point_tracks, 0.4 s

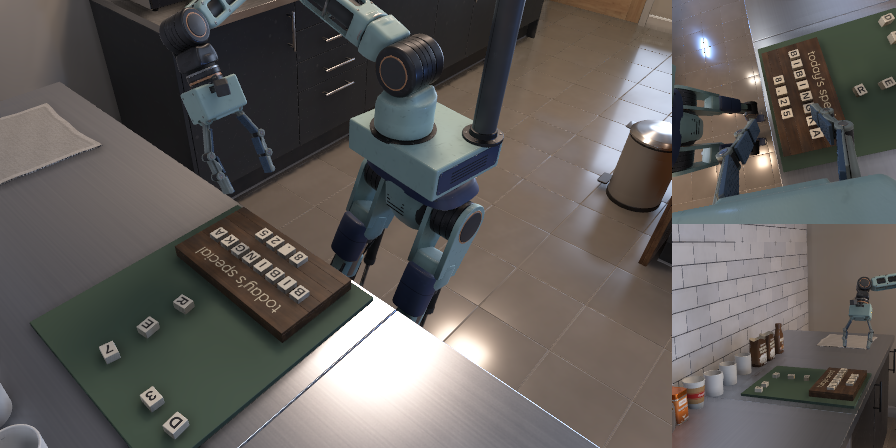R -172 -96 1080, 35 89 28, -69 45 -57, 90. Base. Camera 806, 1 -76 -65
0: (220.4, 114.6, 1.046)
1: (267.4, 162.2, 1.111)
2: (223.2, 185.1, 1.049)
base: (0.000, 0.000, 0.000)

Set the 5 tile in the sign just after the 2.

0: (214.1, 107.6, 1.050)
1: (261.6, 155.2, 1.115)
2: (217.3, 177.8, 1.052)
